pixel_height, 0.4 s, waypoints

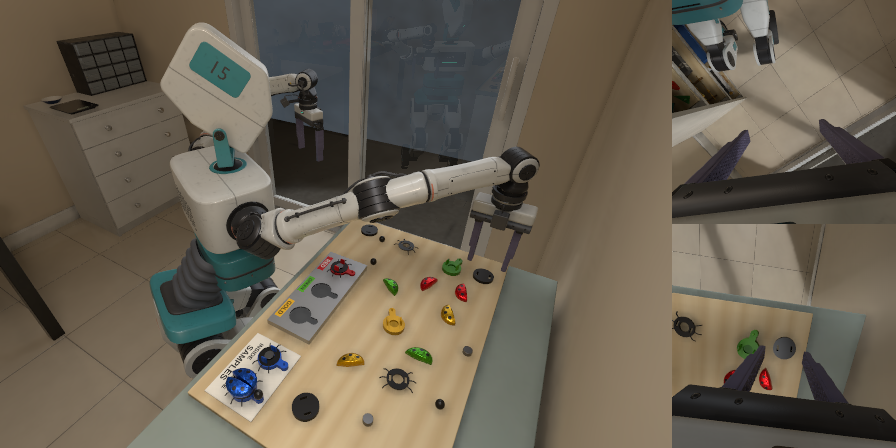R 371 602 688, -1 100 0, 86 1 -51, 69. L -101 583 1295, 0 100 0, -54 0 84, 128. Base. Camera 672, 0 58 81, 100 1 0

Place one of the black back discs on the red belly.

R484269036500494499500 L309150089 B500500500
